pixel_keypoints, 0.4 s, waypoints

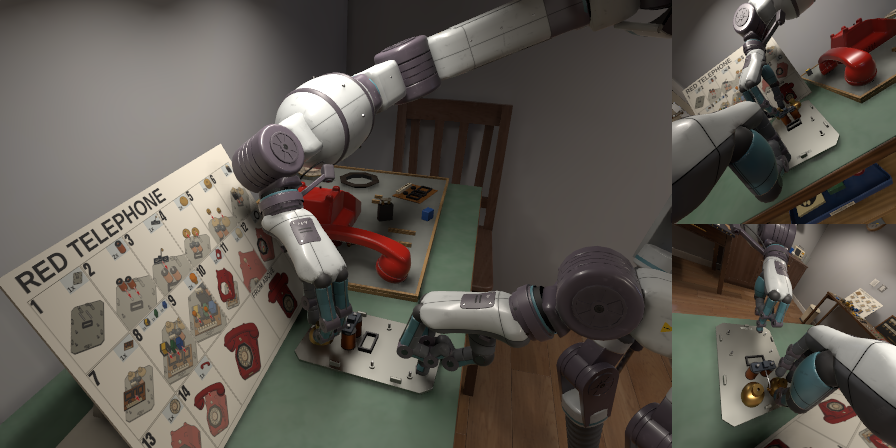R -23 144 728, 2 91 41, 47 36 -81, 19, tips 21 38 153, 34 77 155, 9 78 155. L 126 200 679, -26 82 51, 91 39 -15, 0, tips 30 -54 100, 25 -62 154, 8 -54 93. Base. Camera 503, 1 -90 -44

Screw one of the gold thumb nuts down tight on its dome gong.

R481537500481638490487649511t500505500i500489500m500491500 L622625504596723503583715504t500499500i499498500m500500500 B500500500
